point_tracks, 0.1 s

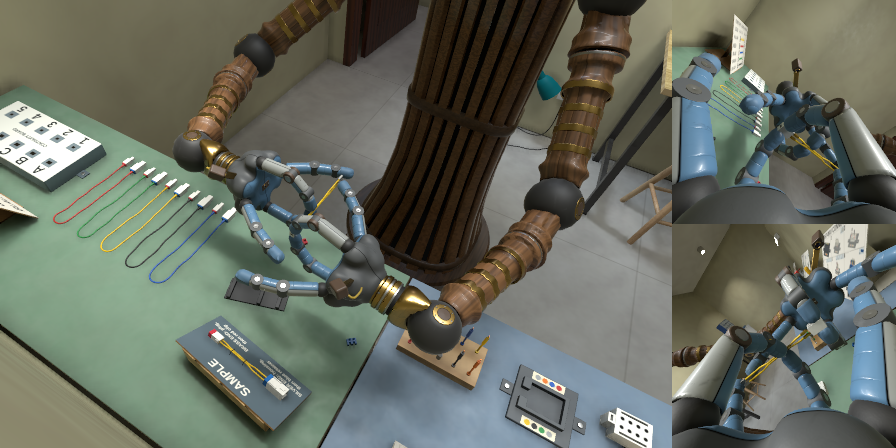R -39 -24 739, 86 42 -28, -6 63 77, 0, tips 0 -8 163, 117 0 177, 0 9 163, -116 0 177. L -77 11 708, -81 -52 26, 12 -58 -81, 8, tips 0 14 161, 116 0 177, 0 -14 161, -140 0 161. Base. Camera 1577, 6 -63 -77
0: (259.5, 182.9, 0.773)
1: (313.6, 205.8, 0.731)
2: (313.4, 213.1, 0.747)
3: (0.000, -0.008, 0.163)
4: (0.117, 0.000, 0.177)
5: (0.000, 0.009, 0.163)
6: (-0.116, 0.000, 0.177)
10: (347.2, 267.8, 0.677)
11: (290.3, 224.5, 0.697)
12: (289.8, 233.7, 0.719)
13: (0.000, 0.014, 0.161)
14: (0.116, 0.000, 0.177)
15: (0.000, -0.014, 0.161)
16: (-0.140, 0.000, 0.161)
base: (0.000, 0.000, 0.000)

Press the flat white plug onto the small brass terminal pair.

0: (259.5, 183.0, 0.773)
1: (313.6, 205.8, 0.731)
2: (313.4, 213.1, 0.747)
3: (0.000, -0.002, 0.158)
5: (0.000, -0.001, 0.156)
10: (348.4, 266.8, 0.678)
11: (291.5, 225.0, 0.701)
12: (291.1, 231.6, 0.717)
13: (0.000, 0.001, 0.151)
15: (0.000, 0.006, 0.145)
16: (-0.141, 0.000, 0.160)
